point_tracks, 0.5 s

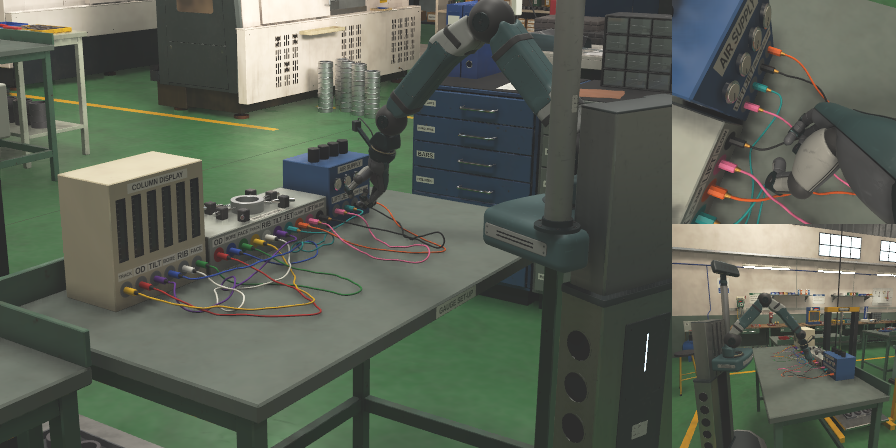R 40 -50 2575, -69 73 2, 52 47 71, 13, tips 17 27 106, 17 67 108, 6 44 74. Base. Camera 767, 0 -96 -28
0: (385.0, 166.9, 2.572)
1: (347.9, 199.3, 2.563)
2: (354.8, 205.8, 2.586)
3: (0.017, 0.027, 0.106)
4: (0.017, 0.067, 0.108)
5: (0.006, 0.044, 0.074)
base: (0.000, 0.000, 0.000)

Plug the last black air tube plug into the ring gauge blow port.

0: (396.0, 153.5, 2.544)
1: (355.5, 183.3, 2.525)
2: (368.4, 195.9, 2.569)
3: (0.016, 0.007, 0.120)
4: (0.014, 0.094, 0.125)
